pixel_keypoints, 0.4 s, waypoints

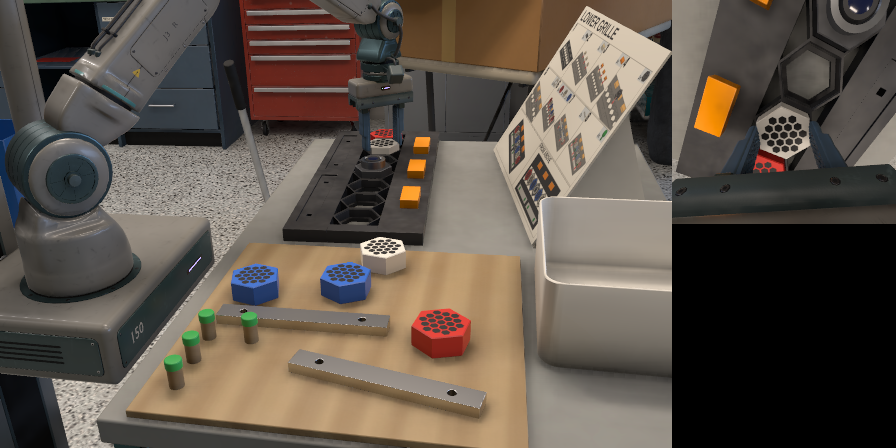R 87 -157 1351, 5 91 41, -94 19 -29, 53. Camera 1276, -5 -91 -41

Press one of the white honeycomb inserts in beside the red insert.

R543279500566369501523379498
